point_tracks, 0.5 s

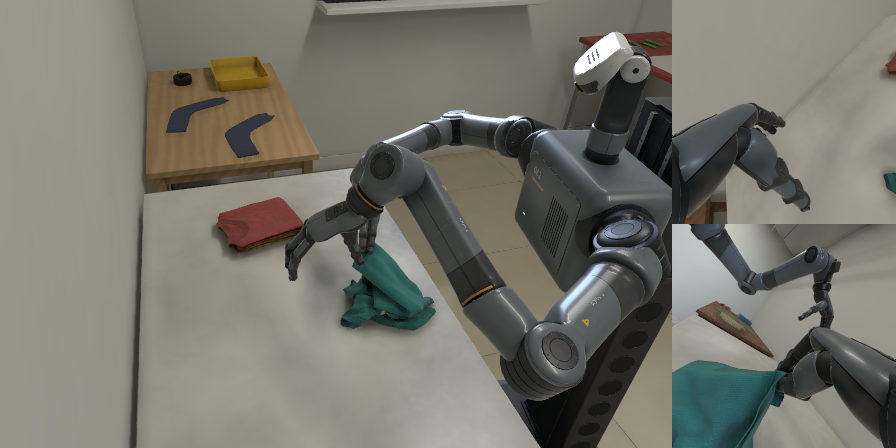R 72 55 1204, -8 99 -11, -7 -12 -99, 0, tips 15 37 124, 24 51 125, 6 50 124, -13 48 121. L -18 66 937, -2 81 58, 100 -4 8, 96, tips 17 13 122, 29 -106 123, 6 -107 125, -18 -107 121. Base. Camera 1671, 2 -81 -58
0: (370.2, 195.6, 1.217)
1: (366.4, 247.2, 1.214)
2: (366.3, 246.5, 1.194)
3: (0.015, 0.037, 0.124)
4: (0.024, 0.051, 0.125)
5: (0.006, 0.050, 0.124)
6: (-0.013, 0.048, 0.121)
10: (325.7, 204.1, 0.867)
11: (357.3, 258.6, 0.942)
12: (292.8, 261.5, 0.932)
13: (0.017, 0.013, 0.122)
14: (0.029, -0.106, 0.123)
15: (0.006, -0.107, 0.125)
16: (-0.018, -0.107, 0.121)
base: (0.000, 0.000, 0.000)

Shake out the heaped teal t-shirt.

0: (370.3, 190.4, 1.210)
1: (366.1, 242.2, 1.205)
2: (366.0, 241.4, 1.186)
3: (0.019, 0.061, 0.115)
4: (0.023, 0.036, 0.119)
5: (0.006, 0.046, 0.122)
